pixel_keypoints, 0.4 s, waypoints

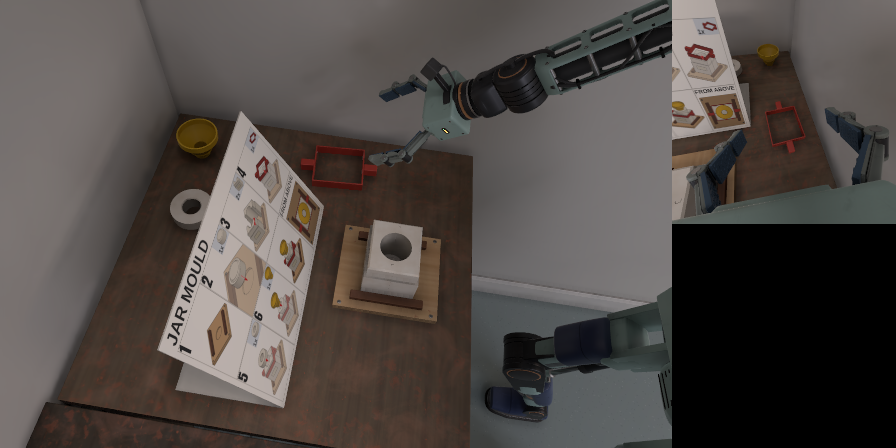R 84 -187 945, -71 10 69, 17 -94 31, 129. Base. Camera 893, 4 -51 -86

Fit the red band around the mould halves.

R584379595531445585540353584 B500500500
